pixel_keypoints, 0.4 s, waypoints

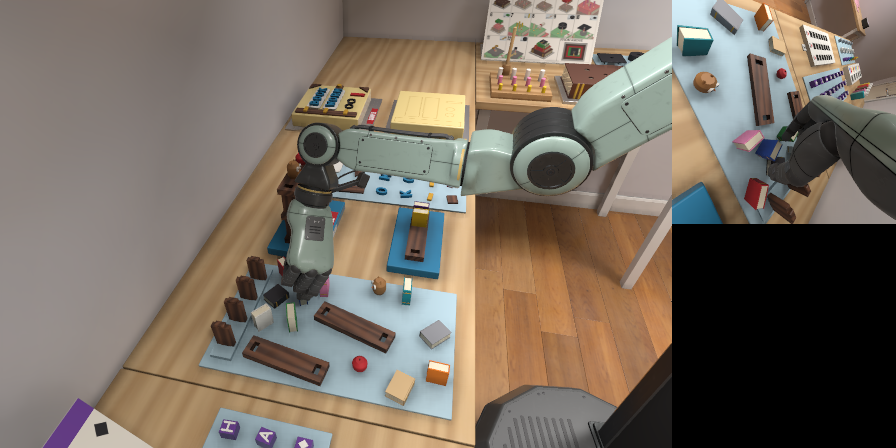R -68 102 825, -35 58 73, 14 81 -57, 29, tips 19 23 149, 20 90 150, 8 52 89, -13 49 80. Camera 690, -3 -75 -66

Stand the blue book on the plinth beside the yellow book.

R485546526465580522467609526t500500500i500500500m500500499r500500500
